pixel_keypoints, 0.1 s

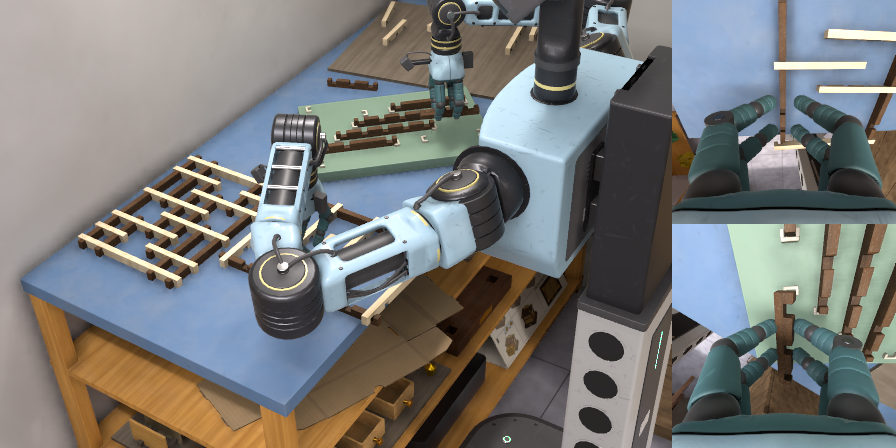R 224 -231 1979, 6 83 55, -10 -55 83, 14, tips 19 -13 130, 19 17 131, -19 17 131, -19 -13 130. L -55 31 1615, 2 74 67, 56 -56 61, 17, tips 19 18 130, 19 -16 130, -19 -15 130, -19 16 130. Base. Camera 1911, -6 -80 -60

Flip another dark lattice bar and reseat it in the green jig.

R596226481598318475597313471t500511496i500481491m500480492r500517493 L463444500473516501458538499t500502501i500496502m500495501r500503502 B500500500
